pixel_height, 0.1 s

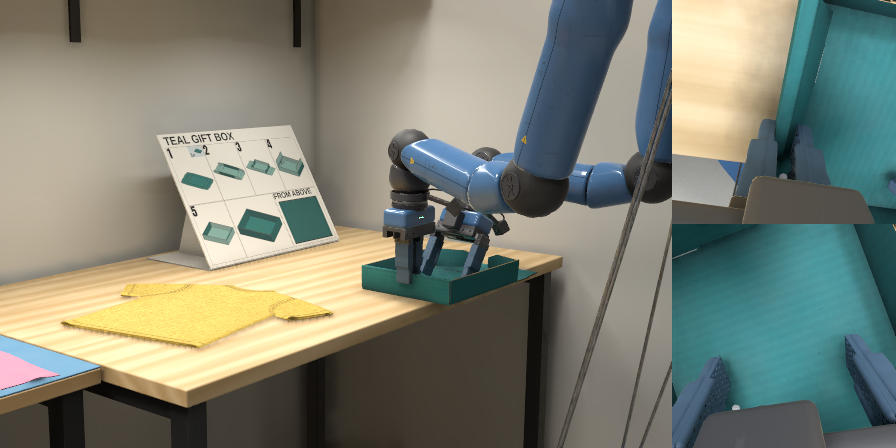R 212 394 1783, -36 88 -32, -66 0 75, 93. L 131 374 1672, 0 100 1, 63 -1 77, 15. Base. Camera 414, 0 17 99, 100 0 0

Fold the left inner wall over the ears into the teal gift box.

R446277010500499499501 L407276036498501501515 B500500500
